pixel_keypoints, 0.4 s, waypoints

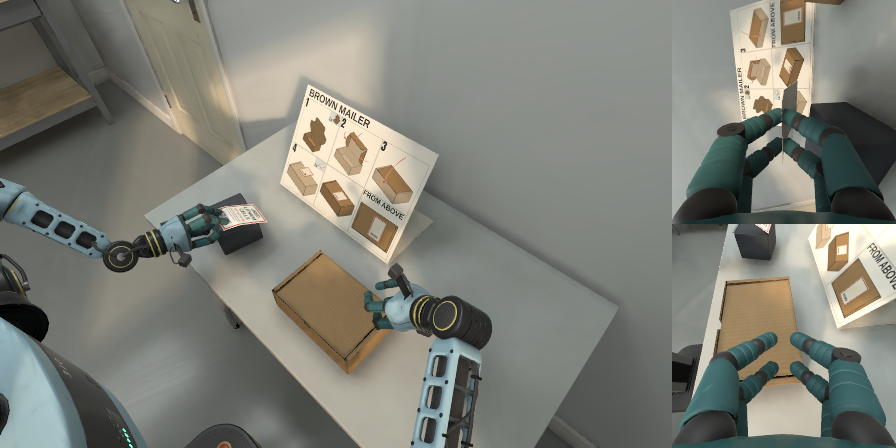R 86 147 790, -44 0 90, 77 -52 38, 12, tips 19 -14 131, 19 14 131, -19 14 131, -19 -14 131. L -273 -10 947, 82 -35 45, -9 70 71, 0, tips 18 3 130, 19 -6 131, -19 -6 130, -19 4 129. Base. Camera 852, -5 -63 -77

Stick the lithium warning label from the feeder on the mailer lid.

R580627500535618499549601501t500500500i500500500m500500500r500500500 L393561383443537410444526410t500471478i500542462m500540464r500463466 B500500500
